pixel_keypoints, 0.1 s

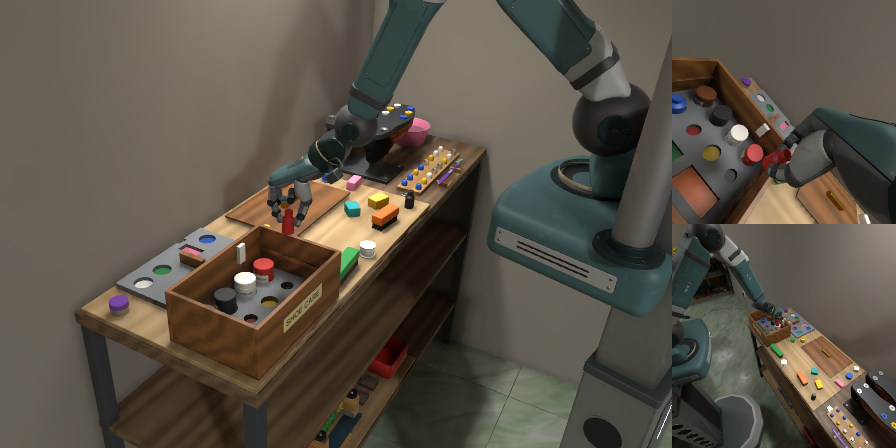R -93 -11 1210, -7 86 51, -95 -21 22, 9, tips 15 29 124, 15 62 125, 6 44 64. Base. Camera 774, 4 -87 -50

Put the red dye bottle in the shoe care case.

R436435463440522466430520463t502515496i502487496m500500501
